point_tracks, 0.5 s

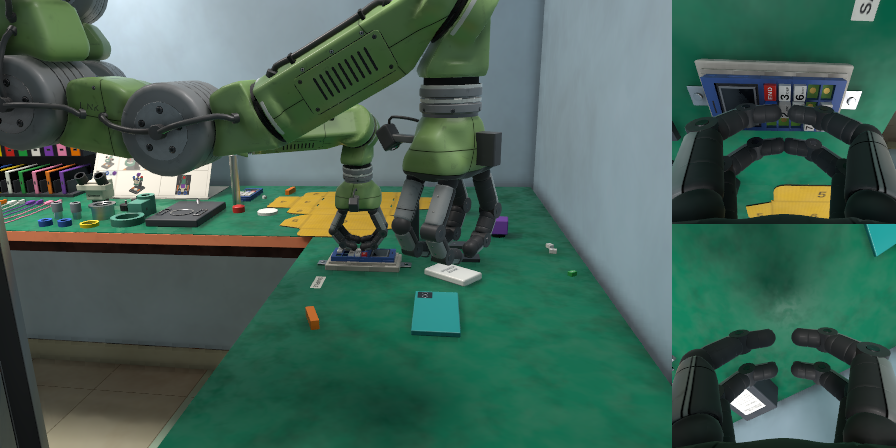R 116 36 590, 3 96 27, 69 -22 69, 14, tips 18 -15 130, 18 15 130, -18 14 130, -18 -14 130. L 50 50 1173, 5 93 35, -98 -2 17, 5, tips 18 11 130, 18 -10 131, -18 -6 130, -18 7 130. Base. Camera 398, -3 -96 -27
0: (448.5, 143.1, 0.557)
1: (436.8, 261.7, 0.578)
2: (454.6, 253.4, 0.601)
3: (0.018, -0.015, 0.130)
4: (0.018, 0.015, 0.130)
5: (-0.018, 0.014, 0.130)
6: (-0.018, -0.014, 0.130)
10: (357.4, 192.1, 1.130)
11: (353.3, 246.8, 1.175)
12: (365.1, 247.1, 1.171)
13: (0.018, 0.011, 0.130)
14: (0.018, -0.010, 0.131)
15: (-0.018, -0.006, 0.130)
16: (-0.018, 0.007, 0.130)
base: (0.000, 0.000, 0.000)

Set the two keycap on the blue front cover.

0: (448.5, 143.1, 0.557)
1: (436.7, 261.8, 0.578)
2: (454.8, 253.3, 0.601)
10: (357.2, 192.7, 1.131)
11: (351.2, 247.3, 1.176)
12: (366.7, 247.7, 1.170)
13: (0.018, 0.014, 0.130)
14: (0.018, -0.014, 0.130)
15: (-0.018, -0.010, 0.130)
16: (-0.018, 0.009, 0.130)
